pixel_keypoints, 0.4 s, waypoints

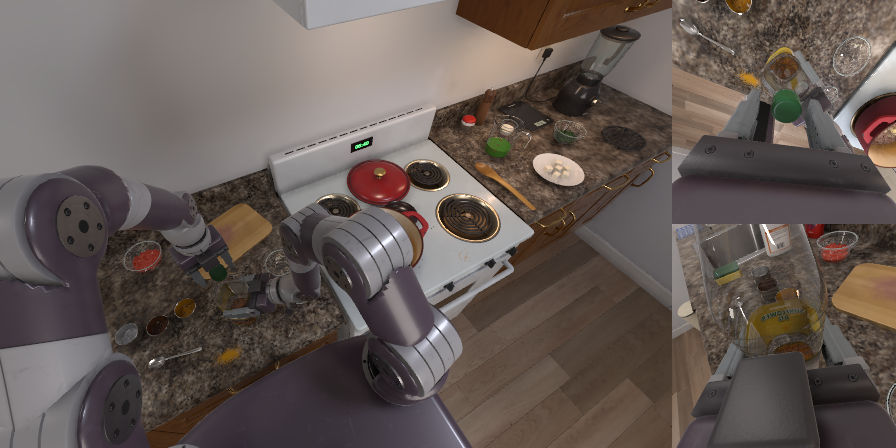R -281 204 820, -94 22 28, 0 -79 61, 79. L -279 109 693, 0 59 81, 74 -55 40, 59. Camera 1803, 0 -60 -80

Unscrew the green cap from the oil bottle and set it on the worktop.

R435599500393634503401587497 L360527500
